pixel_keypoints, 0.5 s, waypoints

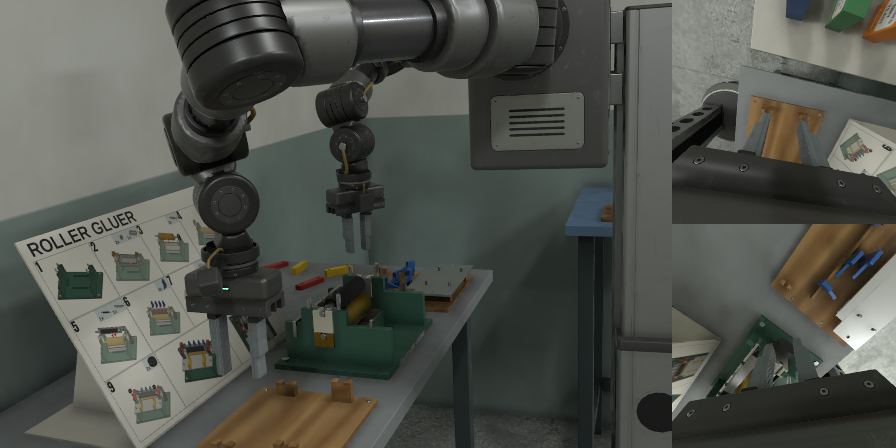R 44 43 1568, 6 97 23, 87 -16 47, 26. L -117 175 953, 6 98 21, -92 -2 38, 38. Base. Camera 527, -7 -97 -21

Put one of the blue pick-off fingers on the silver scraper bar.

R543450557539536551548528561 L396570500 B500500500
